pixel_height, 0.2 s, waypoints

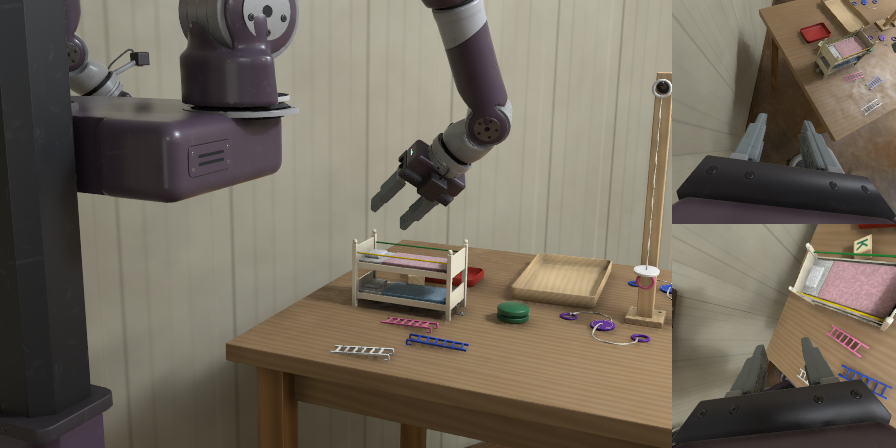R 90 278 1304, -59 70 40, 80 55 22, 48. L -306 199 1421, 54 76 35, 49 5 -87, 48. Base. Camera 480, 0 22 97, 100 0 0

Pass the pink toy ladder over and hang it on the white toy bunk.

R406221185508487491500 L156151281 B500500500
